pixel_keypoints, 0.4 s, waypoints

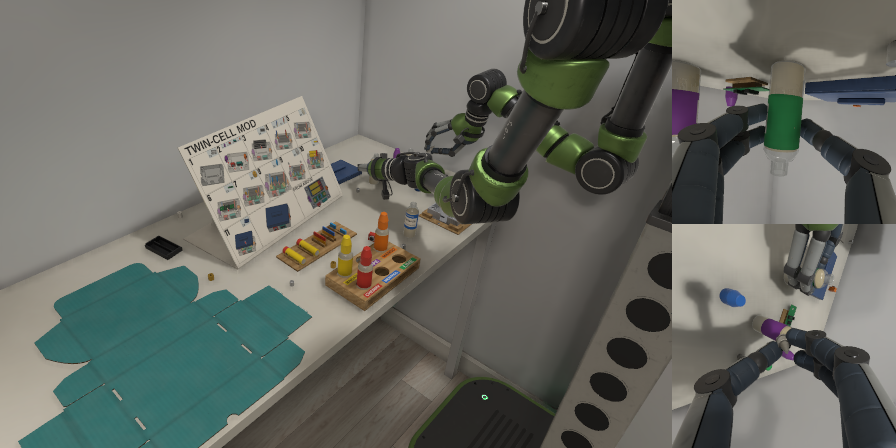R 279 -221 1380, -66 34 67, -65 -71 -27, 6, tips 0 -10 145, 12 10 148, -12 16 146. L 117 -171 1433, -11 -17 98, -99 3 -11, 25, tips 0 21 144, 12 -21 146, -12 -20 146. Base. Camera 1545, 3 -82 -57

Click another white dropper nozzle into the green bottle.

R606349485580383495579375504t500506497i500490496m500500500 L546416500533413501543413499t500485494i500512496m500511496 B500500500
